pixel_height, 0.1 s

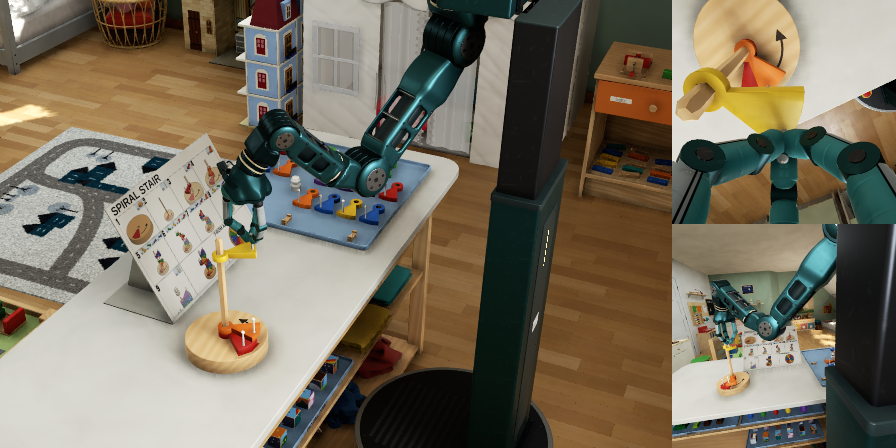R -167 1045 1661, 4 100 -1, 99 -3 12, 0, tips 0 -7 151, 5 3 152, -8 5 151. Base. Camera 1327, 0 52 85, 100 -1 0

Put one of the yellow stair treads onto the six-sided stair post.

R250245257500500501501t499510494i486495491m516489488 B500500500
